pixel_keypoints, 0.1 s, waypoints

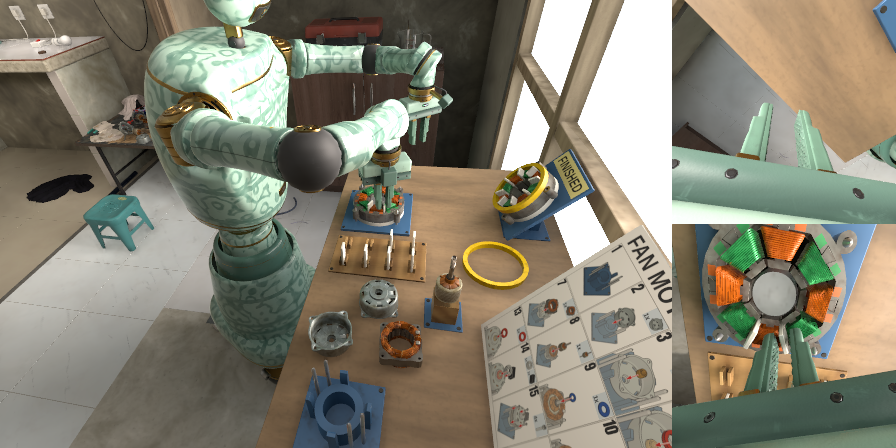R 115 -52 872, 6 76 64, 98 -16 10, 14. L 235 -247 1032, 7 76 64, -92 30 -25, 24. Base. Camera 593, -7 -76 -64

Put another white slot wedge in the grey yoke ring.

R546402500537468500554464500 L583310501573374500586368500 B500500500
